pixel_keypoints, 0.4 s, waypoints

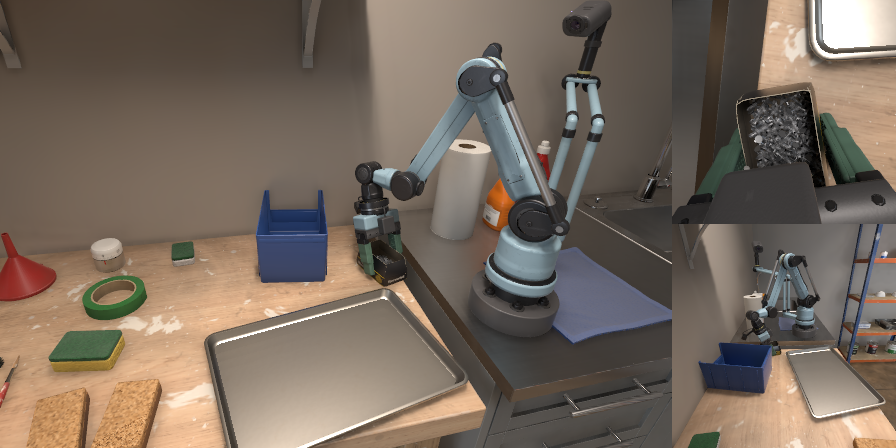R 110 93 931, 17 97 16, -85 23 -48, 71. Camera 545, 3 -88 -48

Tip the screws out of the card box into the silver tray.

R539471488561542485531555490
